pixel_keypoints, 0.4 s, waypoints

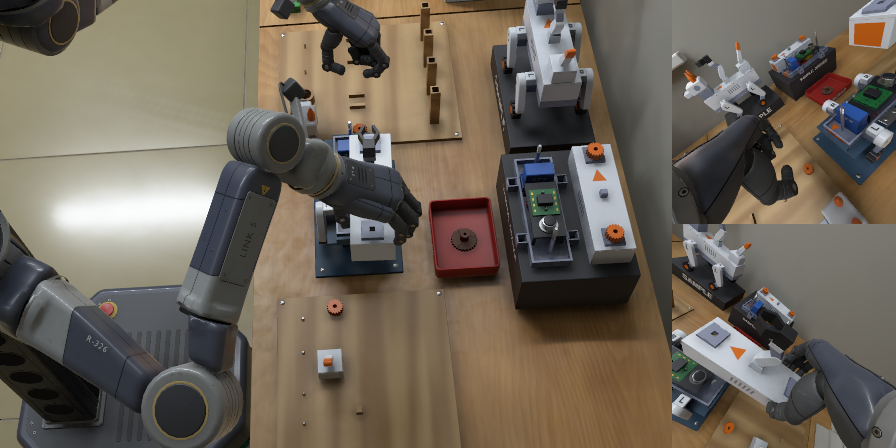R 49 -7 1114, 7 52 85, 100 -9 -3, 52, tips 16 11 124, 21 79 126, 4 78 125, -13 78 122, -28 75 109. L 30 -241 1387, 2 70 72, -97 -16 18, 16, tips 17 -25 106, 17 -69 107, 6 -44 74, -10 -40 66, -21 -39 59. Base. Camera 1181, -7 -52 -85

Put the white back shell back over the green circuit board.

R510312546494399542536393542t501527496i500485498m500492499r500496499l500500500 L517184500504278501529282500i500500500m500500500r500500500l499500499 B500500500
